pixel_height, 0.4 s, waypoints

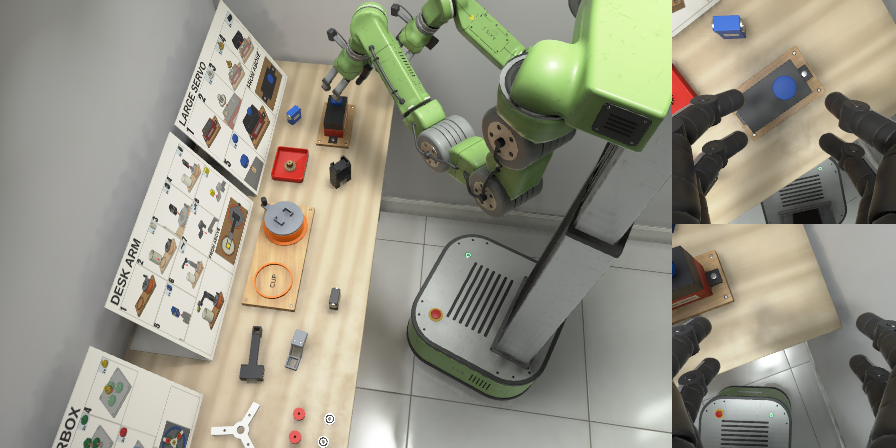R 126 1121 1167, -42 88 23, 47 -1 88, 108, tips 18 -62 147, 18 62 147, -18 62 147, -18 -62 147. L -11 1111 1061, -23 94 23, 71 0 71, 59, tips 18 38 147, 18 -37 147, -18 -38 147, -18 38 147. Base. Camera 1276, -2 86 50, 100 3 0

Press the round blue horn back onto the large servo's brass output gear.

R394055154500500500501t500500500i500500500m500500500r500500500 L344078187510500510501t500500500i500500500r500500500 B500500500
